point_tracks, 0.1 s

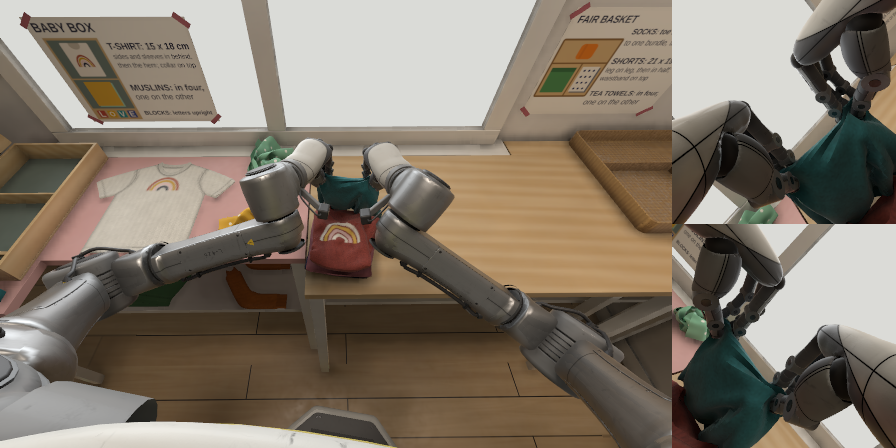R 82 -107 675, -1 15 99, -31 -94 14, 1, tips 17 41 134, 27 57 137, 4 58 138, -11 51 132. L -27 -116 682, 12 15 98, -37 92 -10, 2, tips 16 -38 134, 26 -55 136, 8 -57 138, -12 -51 132. Base. Head 9 52. Camera 1494, 0 -62 -79
0: (379.3, 156.7, 0.556)
1: (372.6, 180.4, 0.673)
2: (369.6, 171.9, 0.676)
3: (0.017, 0.041, 0.134)
4: (0.027, 0.057, 0.137)
5: (0.004, 0.058, 0.138)
6: (-0.011, 0.051, 0.132)
10: (313.3, 152.4, 0.564)
11: (321.4, 176.9, 0.681)
12: (325.0, 168.2, 0.683)
13: (0.016, -0.038, 0.134)
14: (0.026, -0.055, 0.136)
15: (0.008, -0.057, 0.138)
16: (-0.012, -0.051, 0.132)
base: (0.000, 0.000, 0.000)
head: (0.150, 0.900)

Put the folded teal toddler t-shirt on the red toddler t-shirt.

0: (378.7, 163.2, 0.548)
1: (372.0, 185.4, 0.665)
2: (369.1, 177.2, 0.668)
3: (0.023, 0.084, 0.110)
4: (0.017, 0.028, 0.121)
5: (0.005, 0.040, 0.127)
6: (-0.011, 0.052, 0.132)
10: (311.5, 158.9, 0.556)
11: (320.3, 181.9, 0.672)
12: (323.6, 173.8, 0.674)
13: (0.022, -0.083, 0.110)
14: (0.018, -0.027, 0.121)
15: (0.005, -0.039, 0.127)
16: (-0.012, -0.051, 0.131)
